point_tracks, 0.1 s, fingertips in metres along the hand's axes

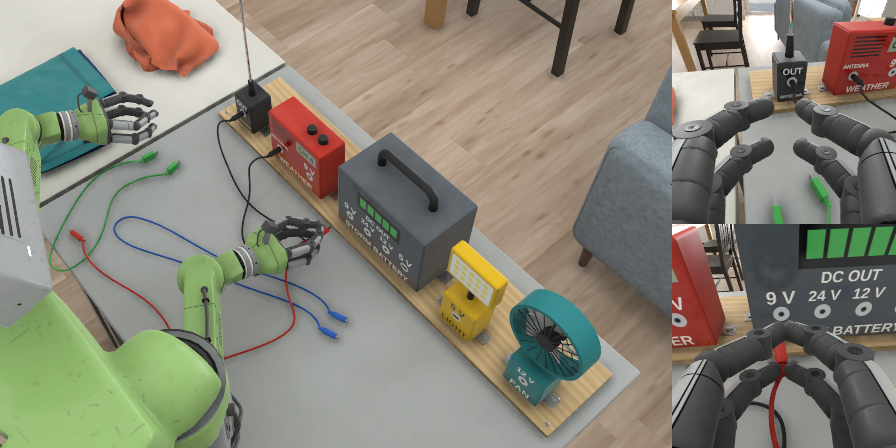R -43 18 1505, 77 -32 55, 60 66 -46, 0, tips 18 -4 146, 18 6 148, -18 7 147, -18 -10 147. L -393 -227 1611, 86 -19 47, 45 73 -51, 15, tips 18 16 147, 18 -16 147, -18 -16 146, -18 16 147. Base. Camera 1331, 0 -57 -82
0: (262.2, 253.1, 1.439)
1: (309.9, 228.9, 1.510)
2: (315.9, 235.7, 1.501)
3 thumb: (0.018, -0.004, 0.146)
4 index: (0.018, 0.006, 0.148)
5 middle: (-0.018, 0.007, 0.147)
6 ring: (-0.018, -0.010, 0.147)
10: (89.1, 122.1, 1.555)
11: (149.9, 120.0, 1.602)
12: (144.5, 108.9, 1.620)
13 thumb: (0.018, 0.016, 0.147)
14 index: (0.018, -0.016, 0.147)
15 middle: (-0.018, -0.016, 0.146)
16 ring: (-0.018, 0.016, 0.147)
base: (0.000, 0.000, 0.000)

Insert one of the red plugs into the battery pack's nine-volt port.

0: (264.1, 252.3, 1.442)
1: (312.0, 227.8, 1.511)
2: (317.9, 234.7, 1.502)
3 thumb: (0.018, 0.019, 0.132)
4 index: (0.018, -0.030, 0.124)
5 middle: (-0.018, -0.028, 0.124)
6 ring: (-0.018, 0.026, 0.126)
10: (89.1, 122.1, 1.555)
11: (149.9, 120.0, 1.602)
12: (144.4, 108.9, 1.620)
14 index: (0.018, -0.016, 0.146)
